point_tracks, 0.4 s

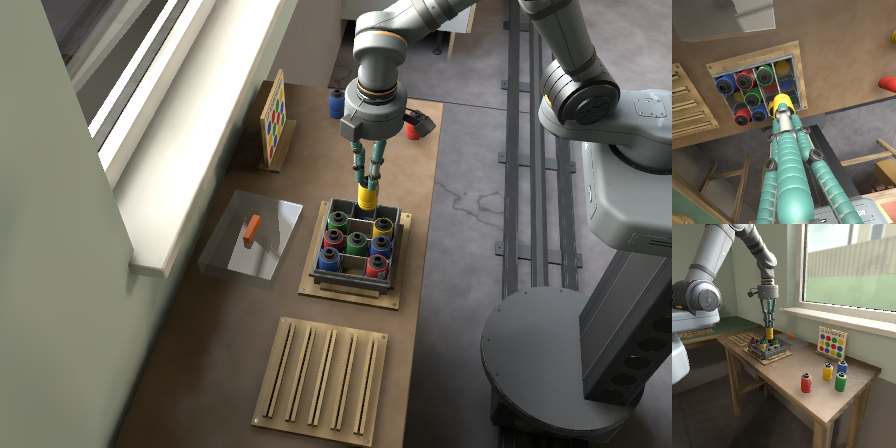R 61 -86 1194, -2 63 78, -32 -74 59, 17. Base. Camera 1046, 1 -63 -77
0: (372.4, 127.8, 1.100)
1: (371.9, 183.4, 1.183)
2: (364.6, 169.2, 1.205)
base: (0.000, 0.000, 0.000)

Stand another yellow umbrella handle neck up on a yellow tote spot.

0: (360.0, 171.7, 1.046)
1: (359.3, 225.3, 1.130)
2: (353.4, 212.9, 1.148)
